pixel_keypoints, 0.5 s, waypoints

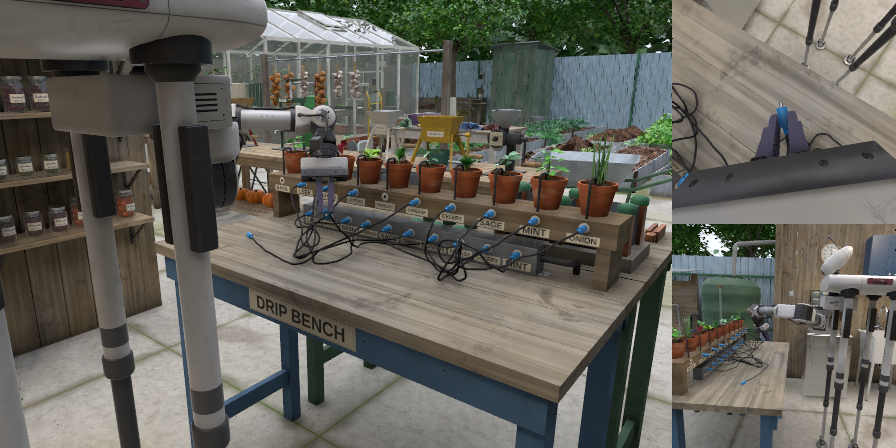R -24 -36 1223, 4 97 -25, -100 3 -6, 12. Base. Camera 438, -1 -97 -26

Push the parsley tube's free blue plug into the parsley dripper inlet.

R487402524508467544503469534 B500500500
